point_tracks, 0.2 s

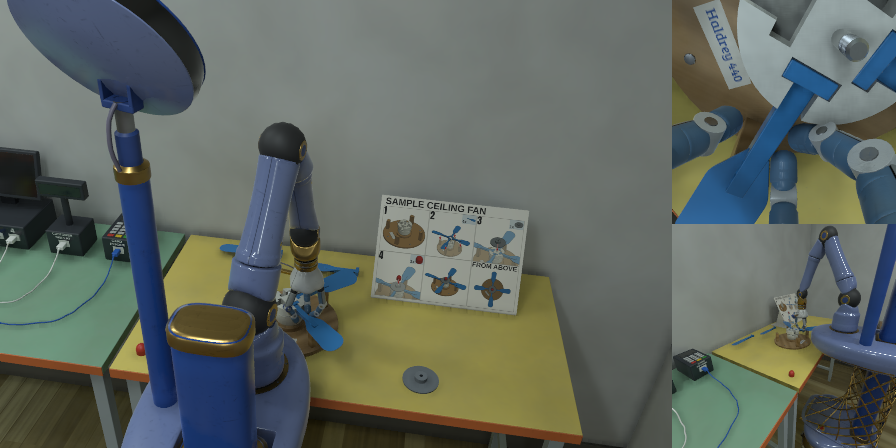R -73 232 1705, 1 85 52, 81 -31 50, 25, tips 0 -38 147, 10 6 147, -10 6 146. Base. Camera 1210, 4 -84 -54
0: (305.7, 274.2, 1.642)
1: (300.0, 314.6, 1.694)
2: (314.2, 308.1, 1.716)
3: (0.000, -0.038, 0.147)
4: (0.010, 0.006, 0.147)
5: (-0.010, 0.006, 0.146)
base: (0.000, 0.000, 0.000)

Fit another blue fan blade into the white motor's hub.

0: (305.7, 270.8, 1.636)
1: (300.0, 311.4, 1.688)
2: (314.3, 304.9, 1.710)
3: (0.000, -0.038, 0.146)
